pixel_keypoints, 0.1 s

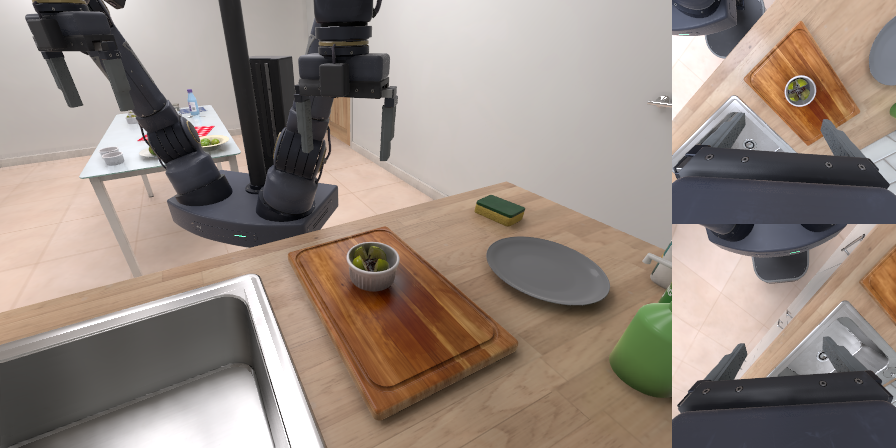R -391 -202 529, 2 85 52, 94 16 -31, 110. L 13 -113 472, 2 85 52, 93 17 -32, 110. Camera 1318, -2 -85 -52

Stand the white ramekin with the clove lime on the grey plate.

R230186500236313500292318500 L516291537557428529477410536
